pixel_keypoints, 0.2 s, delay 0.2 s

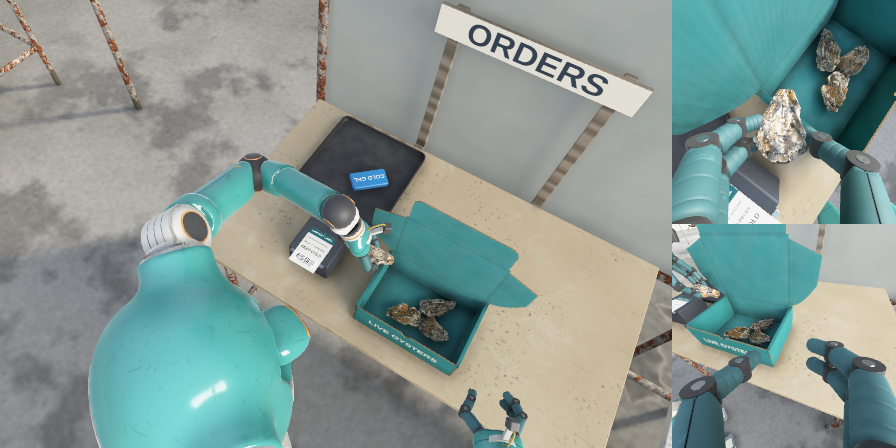R 311 355 1002, 13 -48 87, 98 18 -4, 50, tips 0 -34 145, 12 33 147, -12 33 147. L 91 80 1222, 36 45 82, 4 87 -50, 35, tips 0 25 145, 12 -29 146, -12 -24 146. Base. Camera 2031, 5 -50 -86

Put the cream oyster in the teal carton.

R661837500633755500669765500t500500500i500501500m500501500 L553560503569593510566570502t500484495i500516496m500508498 B500500500
